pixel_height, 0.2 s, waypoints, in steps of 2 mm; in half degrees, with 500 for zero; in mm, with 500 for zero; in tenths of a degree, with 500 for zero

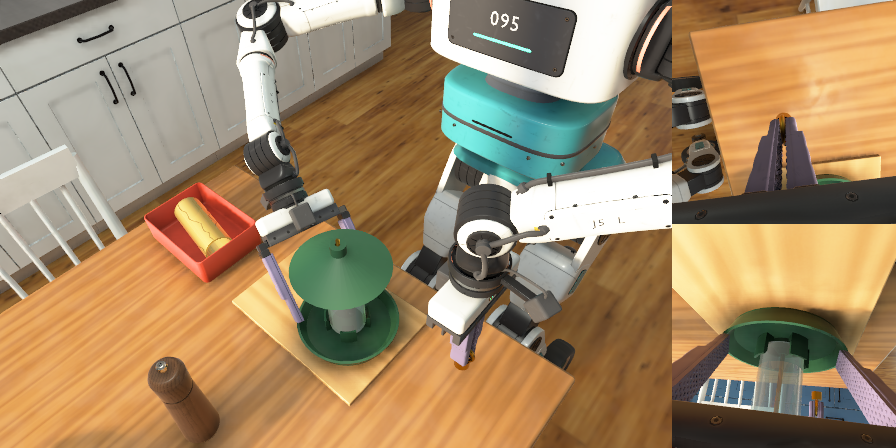R -64 652 488, 36 70 -62, 86 1 51, 128. L 122 626 358, 0 100 -1, -69 -1 -73, 6. Base. Camera 1450, -7 70 71, 100 9 0

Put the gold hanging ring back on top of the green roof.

R334296395501501500500 L458330435501500499494 B500500500
